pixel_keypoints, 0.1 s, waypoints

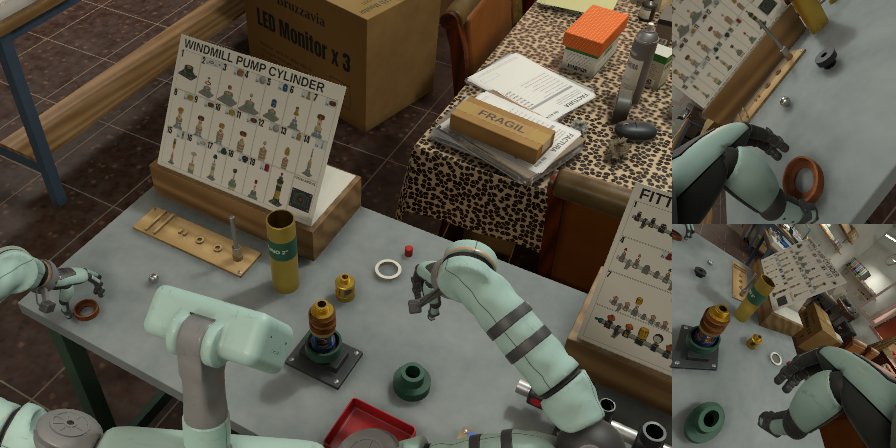R 151 132 1267, 1 72 69, -26 -67 70, 33, tips 13 17 104, 20 62 106, 5 62 105. L -514 160 1557, 1 72 69, -61 56 -57, 62, tips 13 -2 105, 20 -77 105, 5 -76 105. Base. Camera 1214, -1 -72 -69

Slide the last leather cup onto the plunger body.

R595542500596637498584599501t500500500 L236563507236639507264606505t500500500m500500500 B500499500
